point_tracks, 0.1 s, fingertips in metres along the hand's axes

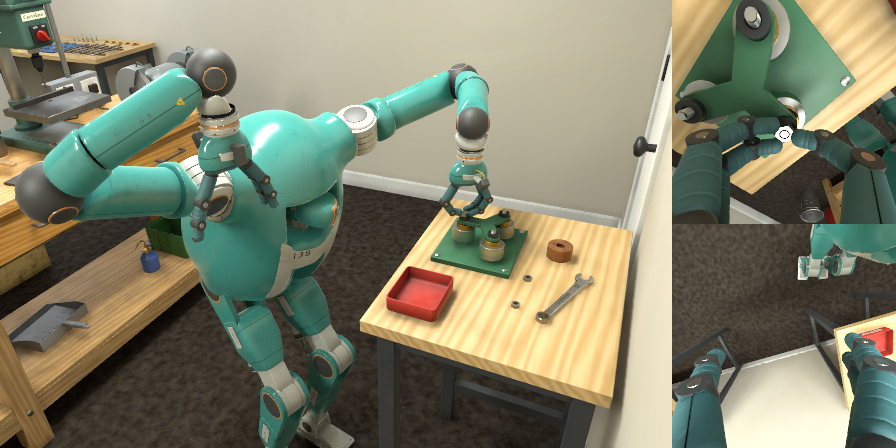R -168 -16 904, 5 86 50, 68 -40 62, 126, tips 0 -75 146, 12 74 147, -12 74 147. L 314 -23 1321, 5 85 52, -97 15 -17, 9, tips 0 16 130, 12 -12 131, -12 -8 131. Base. Camera 1591, -5 -86 -50
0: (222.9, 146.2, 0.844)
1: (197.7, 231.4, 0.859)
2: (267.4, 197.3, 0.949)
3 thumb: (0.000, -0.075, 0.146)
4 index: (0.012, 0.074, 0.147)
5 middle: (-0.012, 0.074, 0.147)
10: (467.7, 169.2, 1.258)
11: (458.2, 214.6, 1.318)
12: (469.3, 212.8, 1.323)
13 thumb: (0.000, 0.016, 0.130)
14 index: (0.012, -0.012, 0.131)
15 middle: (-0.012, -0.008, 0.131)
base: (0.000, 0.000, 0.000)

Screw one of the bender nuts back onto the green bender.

0: (222.9, 146.6, 0.843)
1: (197.7, 231.9, 0.858)
2: (267.4, 197.7, 0.948)
10: (468.2, 169.6, 1.256)
11: (460.0, 214.0, 1.320)
12: (468.4, 214.8, 1.315)
13 thumb: (0.000, 0.008, 0.125)
14 index: (0.012, -0.004, 0.127)
15 middle: (-0.012, -0.001, 0.126)
